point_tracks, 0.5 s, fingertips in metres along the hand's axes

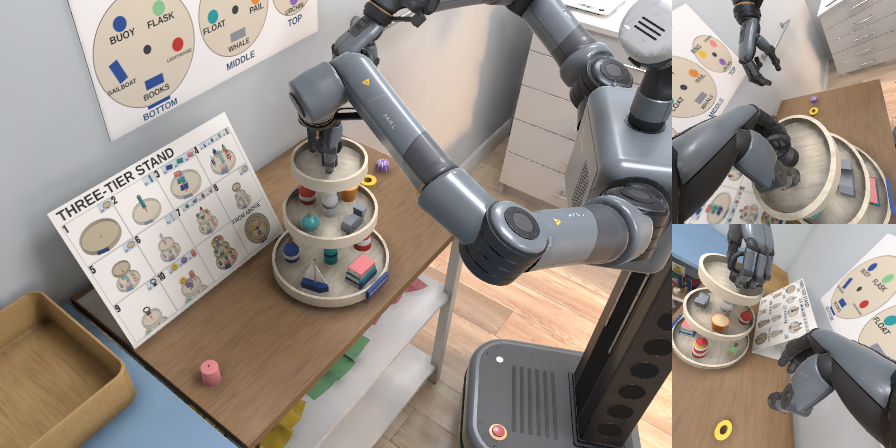R 40 -299 1308, 0 73 68, -88 32 -34, 42, tips 17 18 124, 26 76 125, 6 76 125, -13 40 67. L -12 -125 1131, 0 74 68, 0 68 -74, 40, tips 17 -18 124, 26 -74 125, 6 -75 125, -15 -75 122. Base. Camera 970, 0 -74 -68
0: (354.7, 30.2, 1.227)
1: (366.0, 79.9, 1.319)
2: (340.8, 86.8, 1.298)
3 thumb: (0.017, 0.018, 0.124)
4 index: (0.026, 0.076, 0.125)
5 middle: (0.006, 0.076, 0.125)
6 ring: (-0.013, 0.040, 0.067)
10: (327.8, 98.4, 1.050)
11: (328.2, 165.1, 1.109)
12: (328.7, 145.6, 1.153)
13 thumb: (0.017, -0.018, 0.124)
14 index: (0.026, -0.074, 0.125)
15 middle: (0.006, -0.075, 0.125)
16 ring: (-0.015, -0.075, 0.122)
base: (0.000, 0.000, 0.000)

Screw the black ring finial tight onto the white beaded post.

0: (355.2, 30.0, 1.226)
1: (366.5, 79.7, 1.318)
2: (341.1, 86.7, 1.297)
5 middle: (0.006, 0.077, 0.125)
10: (329.4, 97.9, 1.051)
11: (343.8, 159.8, 1.120)
12: (316.2, 149.6, 1.143)
13 thumb: (0.017, -0.017, 0.123)
16 ring: (-0.015, -0.075, 0.121)
